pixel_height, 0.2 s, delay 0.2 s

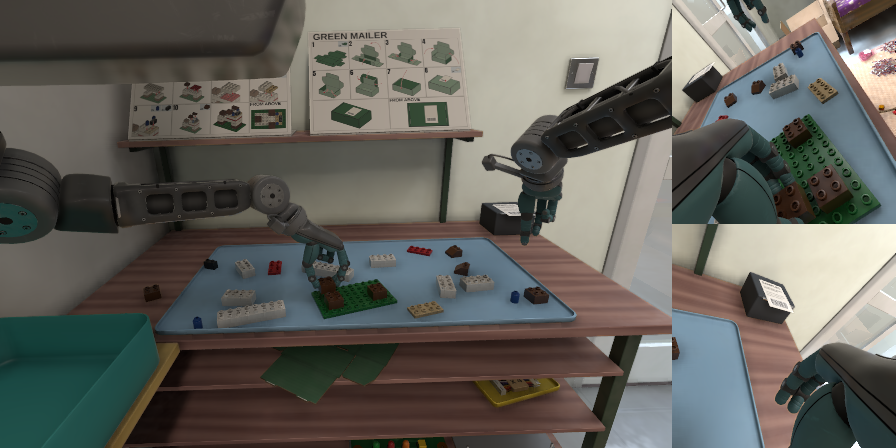R 397 269 661, 2 100 0, 63 -1 77, 49, tips 15 15 124, 24 79 126, 7 79 126, -10 40 66. L -30 352 631, 0 100 0, -95 0 -31, 27, tips 16 -25 124, 23 -67 125, 6 -67 125, -10 -43 56. Base. Camera 399, -1 34 94, 100 3 0

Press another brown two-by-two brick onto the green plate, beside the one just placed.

R528232131500500500499t500500500i500501500r500499499 L327283041499500500485t500486497i500507498m500508497r500500500 B500500500
